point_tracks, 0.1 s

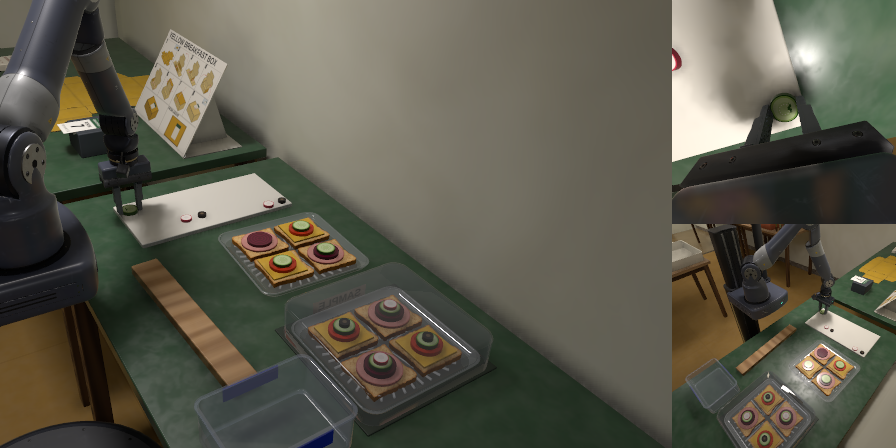R -504 -42 1519, -6 86 51, -84 23 -49, 36. Base. Camera 1599, 6 -86 -51
0: (123.0, 160.8, 1.458)
1: (139.8, 203.1, 1.533)
2: (116.8, 208.1, 1.505)
base: (0.000, 0.000, 0.000)

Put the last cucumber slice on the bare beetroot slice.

0: (122.9, 159.1, 1.457)
1: (139.7, 201.5, 1.531)
2: (116.8, 206.4, 1.504)
